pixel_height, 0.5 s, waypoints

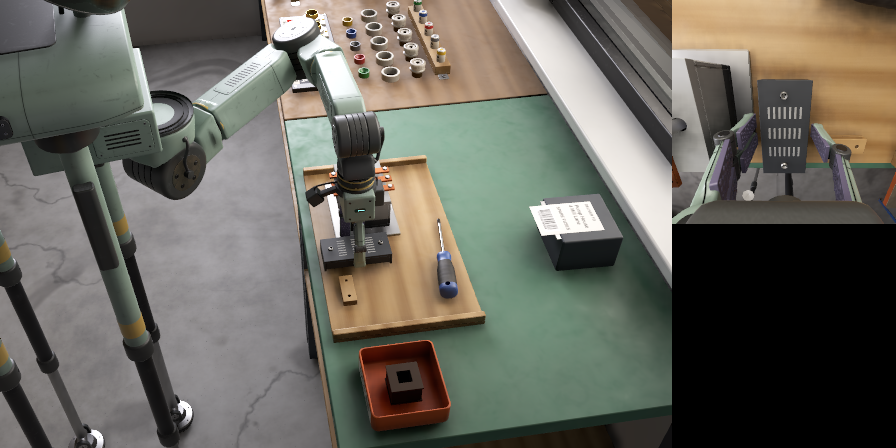R 22 973 966, 0 100 -1, 15 -1 -99, 69. Base. Camera 1012, -1 69 72, 100 1 0

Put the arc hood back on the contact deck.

R355244037500500500485
